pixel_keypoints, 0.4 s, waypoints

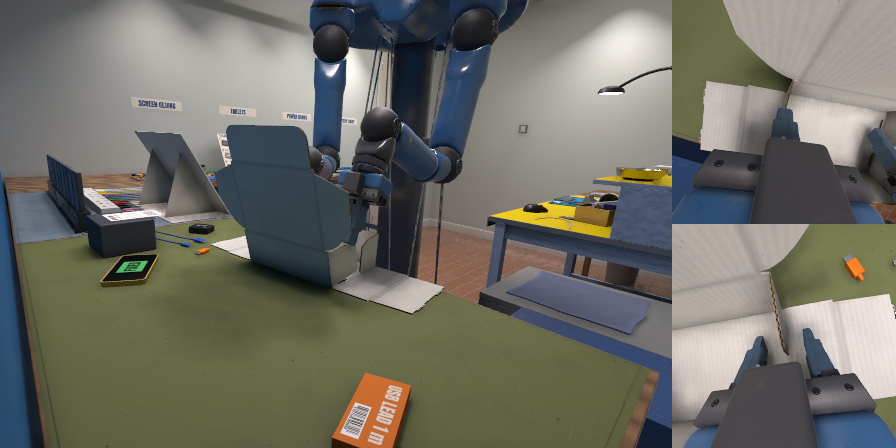R -152 46 830, -37 90 -25, -80 -17 57, 53. L 25 26 672, -27 96 -10, -80 -17 57, 0. Base. Camera 272, 4 -97 -23

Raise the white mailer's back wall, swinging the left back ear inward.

R454462499442534502424525494 L528437498507526499516529499 B500500500
